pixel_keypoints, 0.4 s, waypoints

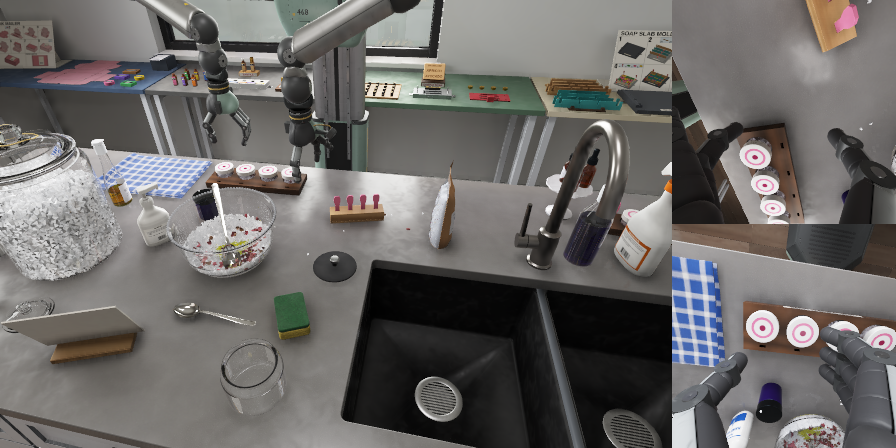R -330 -267 1234, 3 79 61, 100 -3 -1, 78, tips 0 -50 145, 23 46 147, 0 46 147, -23 47 147. L -80 -166 1145, 8 75 65, -44 61 -66, 92, tips 0 58 146, 23 -103 129, 0 -52 147, -23 -103 129. Base. Camera 1597, -3 -79 -62

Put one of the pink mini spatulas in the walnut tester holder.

R386314500376371500410370500t500500500i500500500m500500500r500500500 L486362433488436437491411434t500489500i500500500m500517500r500500500 B500500500
